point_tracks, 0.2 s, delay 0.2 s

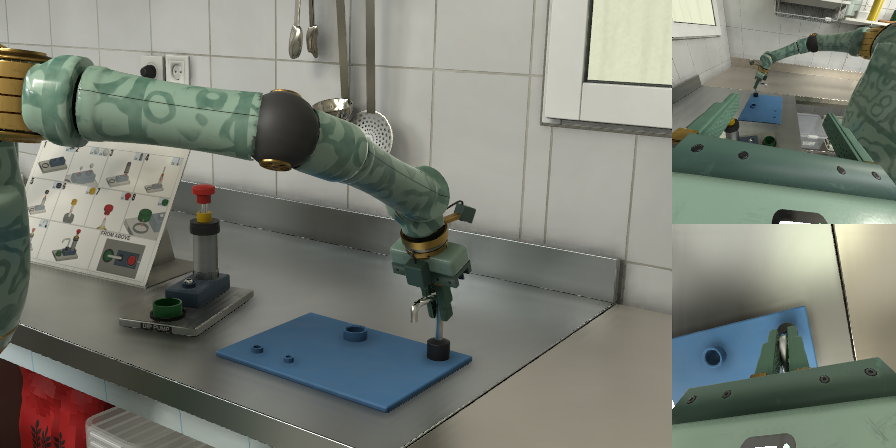R 160 133 1389, 22 83 52, 78 17 -60, 11. L -496 -195 1588, 80 22 -57, -61 30 -74, 110. Base. Camera 546, 1 -97 -24
0: (426.1, 245.6, 1.327)
1: (430.4, 306.7, 1.398)
2: (447.7, 311.4, 1.379)
10: (13.0, 102.7, 1.656)
11: (21.6, 120.4, 1.540)
12: (83.4, 105.1, 1.636)
base: (0.000, 0.000, 0.000)

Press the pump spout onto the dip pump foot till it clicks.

0: (426.6, 234.8, 1.323)
1: (434.0, 297.4, 1.391)
2: (445.1, 300.3, 1.379)
10: (13.0, 102.7, 1.656)
11: (21.6, 120.4, 1.541)
12: (83.3, 105.1, 1.636)
